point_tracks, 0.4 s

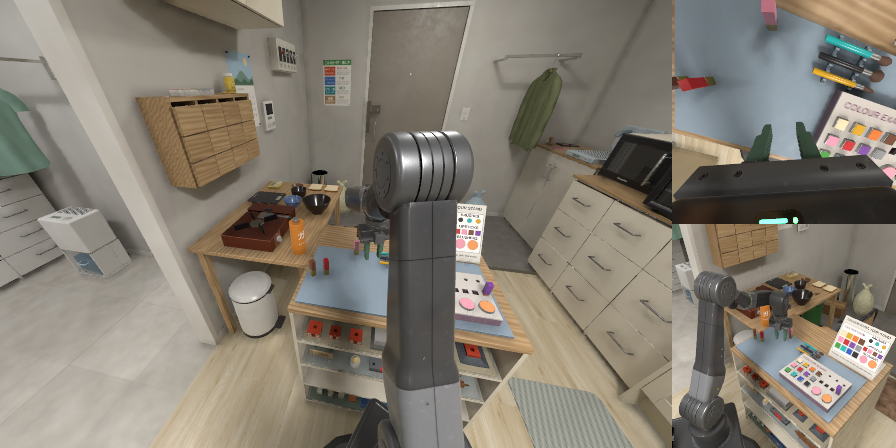R 128 108 781, 1 85 52, 98 -12 17, 34. Base. Camera 639, 0 -85 -52
0: (374.7, 224.6, 0.719)
1: (364.4, 254.9, 0.777)
2: (379.1, 252.8, 0.786)
base: (0.000, 0.000, 0.000)

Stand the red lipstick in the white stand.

0: (343.7, 222.1, 0.740)
1: (336.1, 252.1, 0.796)
2: (350.2, 249.1, 0.810)
